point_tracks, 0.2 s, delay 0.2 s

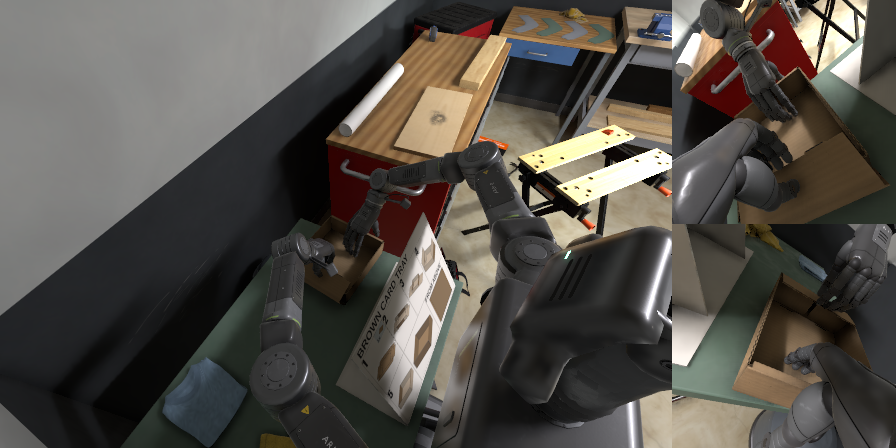R 101 66 1087, 7 72 69, -71 53 -47, 96, tips 15 -12 123, 21 106 124, 4 107 125, -13 107 122, -28 105 102. L -38 133 945, 0 67 74, -52 63 -57, 21, tips 16 -29 125, 21 -65 125, 4 -65 126, -13 -65 121, -27 -67 109. Base. Camera 1689, -2 -65 -76
0: (364.6, 216.5, 1.004)
1: (375.7, 233.1, 1.115)
2: (353.1, 252.1, 1.060)
3: (0.015, -0.012, 0.123)
4: (0.021, 0.106, 0.124)
5: (0.004, 0.107, 0.125)
6: (-0.013, 0.107, 0.122)
7: (-0.028, 0.105, 0.102)
10: (320.9, 242.4, 0.857)
11: (318.4, 273.0, 0.933)
12: (326.0, 263.1, 0.957)
13: (0.016, -0.029, 0.125)
14: (0.021, -0.065, 0.125)
15: (0.004, -0.065, 0.126)
16: (-0.013, -0.065, 0.121)
17: (-0.027, -0.067, 0.109)
base: (0.000, 0.000, 0.000)

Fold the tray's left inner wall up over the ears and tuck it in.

0: (364.2, 218.6, 1.008)
1: (376.4, 234.2, 1.119)
2: (354.0, 253.9, 1.066)
5: (0.003, 0.102, 0.127)
10: (318.0, 245.6, 0.850)
11: (315.0, 277.2, 0.925)
12: (324.6, 265.0, 0.953)
13: (0.015, -0.024, 0.125)
14: (0.021, -0.070, 0.125)
15: (0.004, -0.072, 0.126)
16: (-0.013, -0.071, 0.121)
17: (-0.027, -0.072, 0.109)
